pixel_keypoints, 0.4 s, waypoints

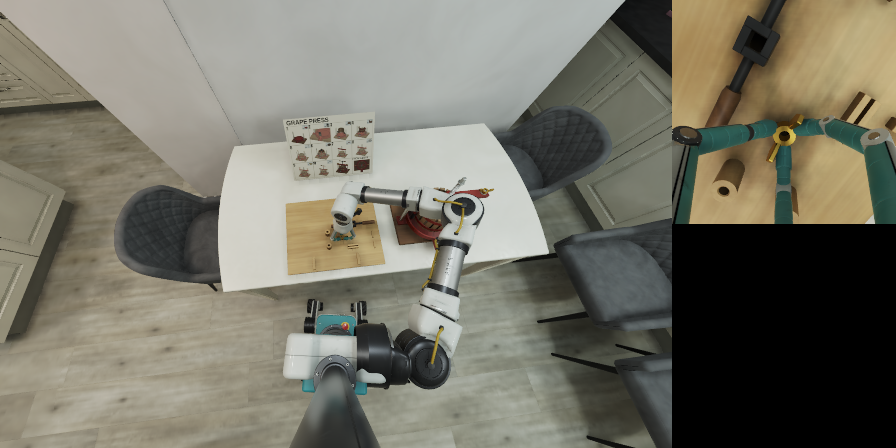R 28 60 1044, 0 39 92, 11 91 -39, 15, tips 0 -14 200, 12 8 200, -12 7 200. Base. Camera 1771, 0 -39 -92

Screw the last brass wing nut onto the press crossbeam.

R506502489504513488505520493t500511496i489490495m508494497 B500500500
